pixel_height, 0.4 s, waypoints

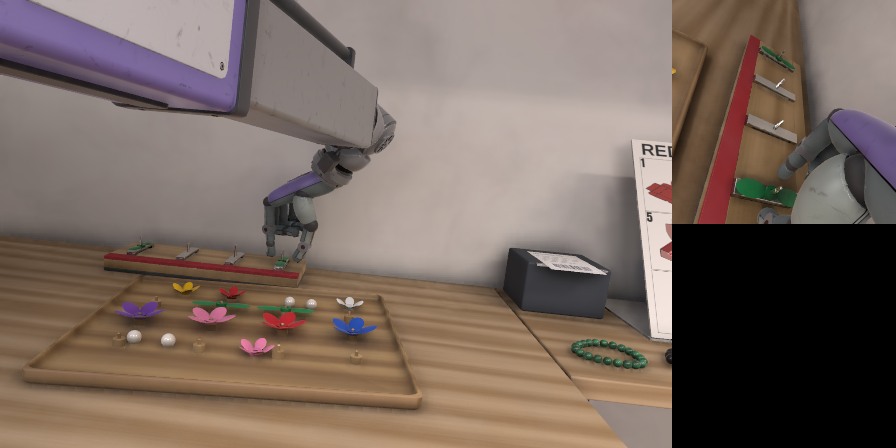R -64 180 804, 0 100 0, -91 0 42, 14, tips 15 25 122, 15 71 123, 6 37 86, -8 31 78, -18 33 70. Base. Camera 225, 1 16 99, 100 -9 0

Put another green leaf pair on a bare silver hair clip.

R277234076500514500494t500504500i500495499m500500499r500500499l500500501 B500500500
